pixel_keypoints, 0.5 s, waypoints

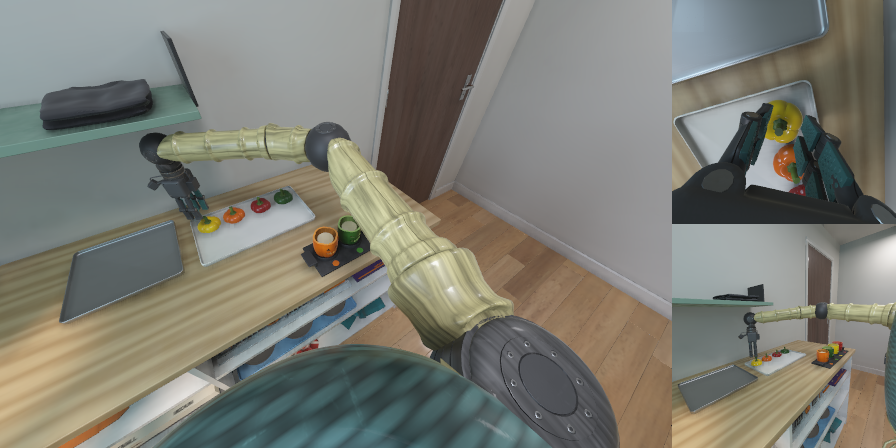R -494 -49 793, 0 69 72, -1 -72 69, 40. Base. Head -29 45. Camera 1438, 0 -70 -71

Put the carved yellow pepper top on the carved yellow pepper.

R346445503364494506361479498 B500500500
